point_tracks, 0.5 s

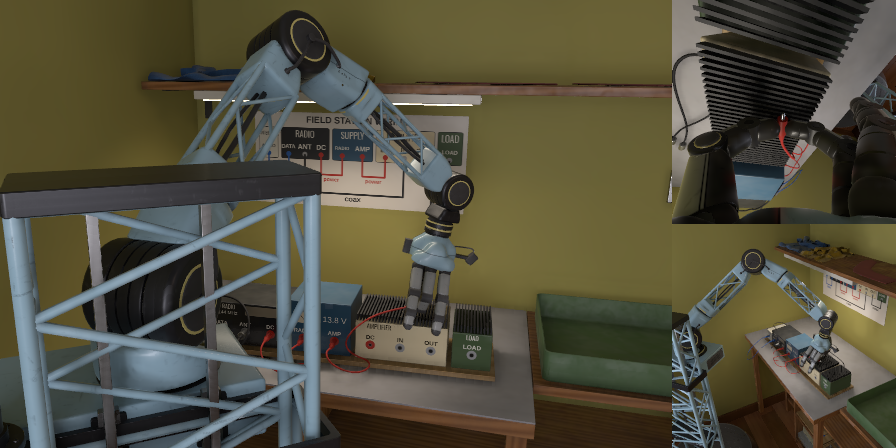R 183 189 1364, -22 95 21, -1 21 -98, 5, tips 0 -17 158, 30 95 176, 0 11 160, -30 94 176. Base. Camera 636, 1 -97 -24
0: (429.7, 256.7, 1.339)
1: (415.7, 305.1, 1.376)
2: (417.1, 309.0, 1.352)
3: (0.000, -0.017, 0.158)
4: (0.030, 0.095, 0.176)
5: (0.000, 0.011, 0.160)
6: (-0.030, 0.094, 0.176)
base: (0.000, 0.000, 0.000)

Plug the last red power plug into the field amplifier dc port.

0: (429.9, 260.5, 1.342)
1: (416.2, 309.0, 1.377)
2: (417.3, 312.1, 1.357)
3: (0.000, -0.009, 0.153)
5: (0.000, -0.001, 0.152)
